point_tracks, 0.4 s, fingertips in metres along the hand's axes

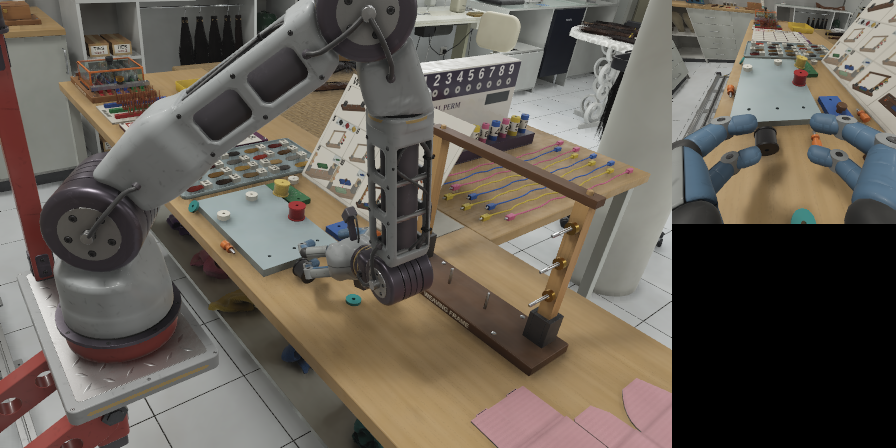R -18 45 1024, -44 -11 89, 87 -28 40, 48, tips 19 -32 131, 18 32 131, -18 32 131, -18 -32 131. Base. Camera 648, 8 -86 -51
0: (355.8, 257.8, 0.917)
1: (309.2, 252.3, 1.011)
2: (341.2, 241.6, 1.038)
3 thumb: (0.019, -0.032, 0.131)
4 index: (0.018, 0.032, 0.131)
5 middle: (-0.018, 0.032, 0.131)
6 ring: (-0.018, -0.032, 0.131)
base: (0.000, 0.000, 0.000)

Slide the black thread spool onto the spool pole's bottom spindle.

0: (340.5, 239.4, 0.949)
1: (289.2, 246.0, 1.027)
2: (317.7, 235.4, 1.066)
